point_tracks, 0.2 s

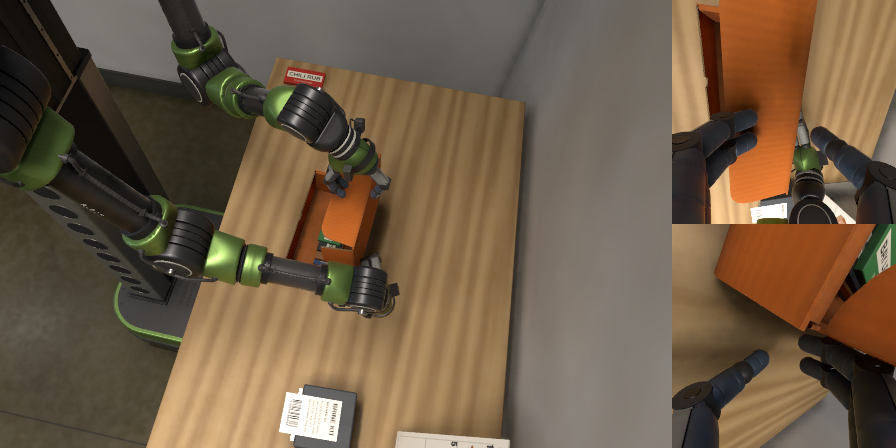R 93 108 1225, 6 -34 94, -34 -89 -30, 26, tips 0 -22 145, 12 21 147, -12 21 147. L 44 -67 1058, 12 45 88, 96 18 -22, 47, tips 0 33 145, 12 -31 147, -12 -31 147. Base. Camera 1200, 2 -42 -91
0: (376.4, 294.5, 1.112)
1: (378.7, 278.8, 1.232)
2: (372.3, 261.4, 1.218)
3: (0.000, -0.022, 0.145)
4: (0.012, 0.021, 0.147)
5: (-0.012, 0.021, 0.147)
10: (352.0, 154.9, 0.952)
11: (373.9, 192.0, 1.051)
12: (341.1, 186.3, 1.065)
13: (0.000, 0.033, 0.145)
14: (0.012, -0.031, 0.147)
15: (-0.012, -0.031, 0.147)
base: (0.000, 0.000, 0.000)

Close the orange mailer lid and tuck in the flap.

0: (376.4, 294.6, 1.112)
1: (378.7, 278.9, 1.232)
2: (372.3, 261.3, 1.218)
4: (0.012, 0.022, 0.147)
5: (-0.012, 0.022, 0.146)
10: (350.8, 165.4, 0.986)
11: (366.4, 199.6, 1.088)
12: (341.9, 194.9, 1.098)
13: (0.000, 0.021, 0.142)
14: (0.012, -0.022, 0.145)
15: (-0.012, -0.022, 0.145)
